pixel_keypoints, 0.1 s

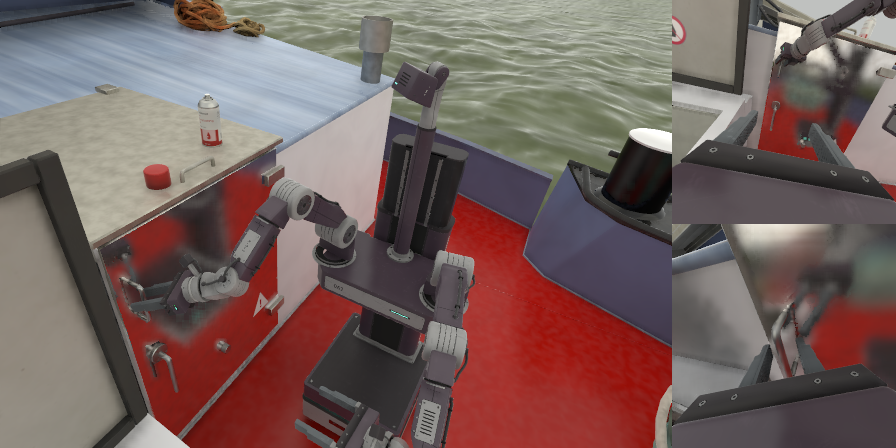R -498 194 1057, -94 21 25, 9 -57 82, 42. L -53 426 950, -85 -27 45, 52 -46 72, 88. Camera 1639, 7 -81 -58

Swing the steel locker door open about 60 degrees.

R345599501300624500311598500 L521811500
